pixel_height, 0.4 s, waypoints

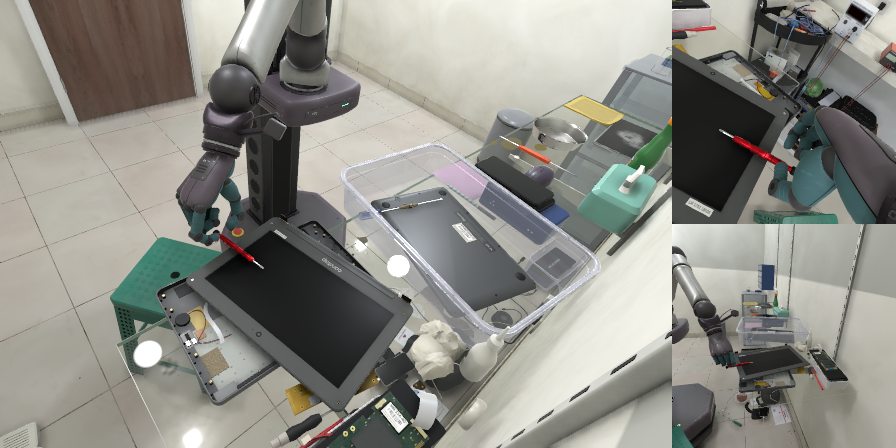R -136 467 427, 21 97 -14, -55 0 -83, 9, tips 18 29 106, 18 64 108, 6 43 74, -10 40 66, -21 39 59. Camera 503, 8 70 71, 99 -12 0

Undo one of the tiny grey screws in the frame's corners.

R211215067488511450501t500500500i500500500m500500500r500501500l500500499
